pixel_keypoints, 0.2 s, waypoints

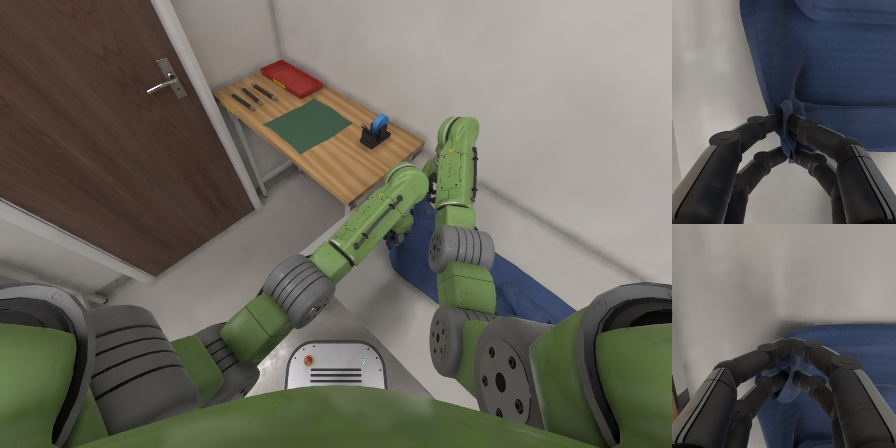R 317 -105 809, 6 47 88, 72 59 -36, 0, tips 18 -1 146, 18 8 147, -18 14 146, -18 -2 147. L 167 29 731, 7 46 89, 72 60 -36, 0, tips 19 8 147, 18 -7 148, -18 -3 146, -18 14 145. Base. Head 0 58. Camera 723, 0 -53 -85

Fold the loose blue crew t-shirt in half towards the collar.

R614417457598450463604456463t500529479i500457467m500457471r500543464 L569487450564518458559513458t500468478i500545464m500540467r500460475 B500500500 E496499
